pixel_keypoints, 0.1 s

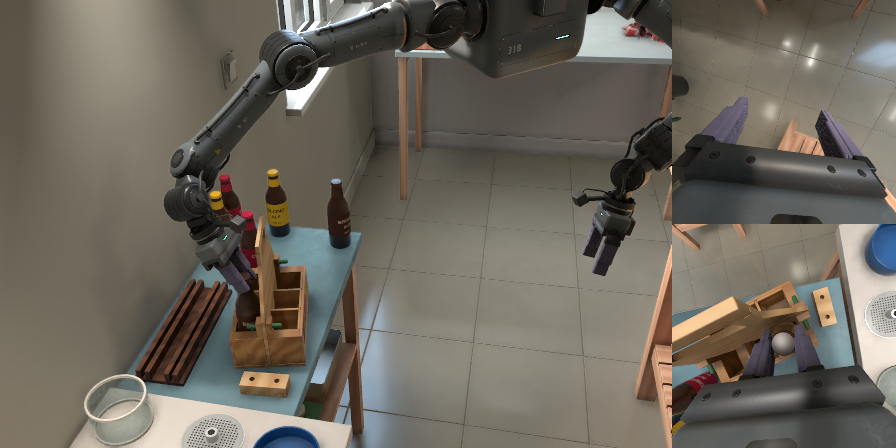R -190 119 1422, 50 78 37, -26 55 -79, 30. L 581 81 1531, -23 90 36, 13 -34 93, 94. Camera 1074, -6 -83 -56

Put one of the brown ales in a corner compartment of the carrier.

R376522501412579498405596505 L776480500
